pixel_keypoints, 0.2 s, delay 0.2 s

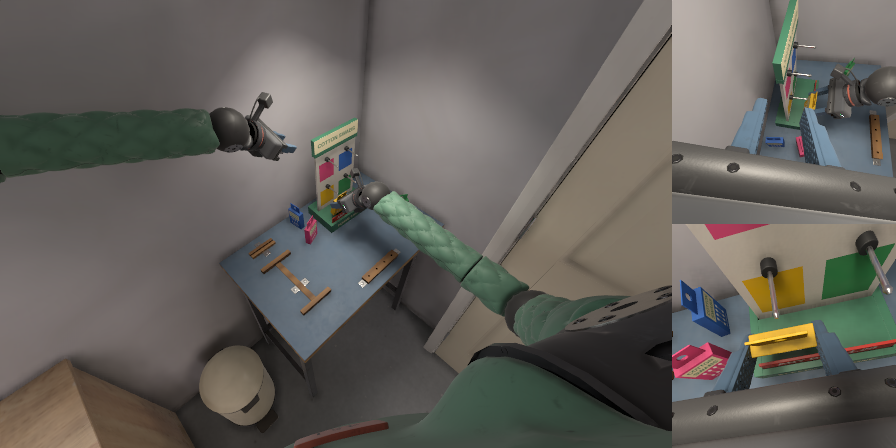R 16 -84 1113, -51 0 86, 74 -52 44, 57. L -133 -215 818, 43 -11 90, 69 68 -25, 36. Base. Head -23 49. Camera 1693, 0 -65 -76

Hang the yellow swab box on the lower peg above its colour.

R517454508494470512507456507 L420368500456388500443369500 B500500500
